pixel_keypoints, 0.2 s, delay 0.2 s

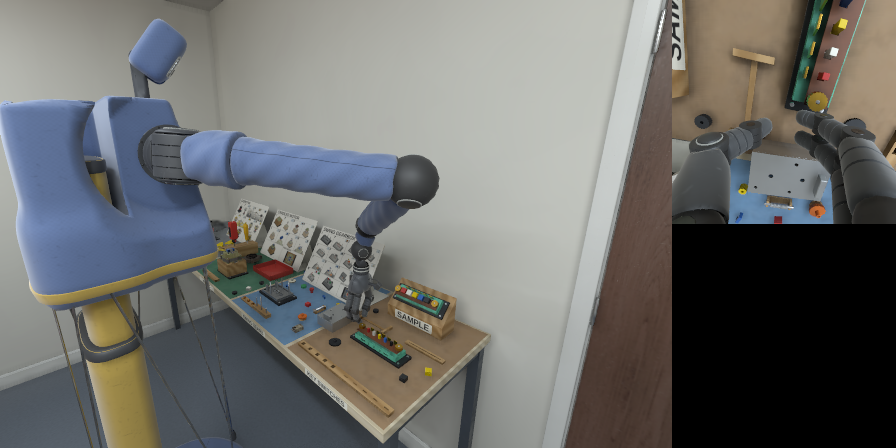R 94 348 1217, 1 96 26, -64 21 -74, 30, tips 0 -27 177, 15 25 178, -15 26 178. Base. Camera 720, -1 -96 -26

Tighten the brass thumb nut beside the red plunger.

R523593488526633489518641488t500500500i500501500m500500500 B500500501
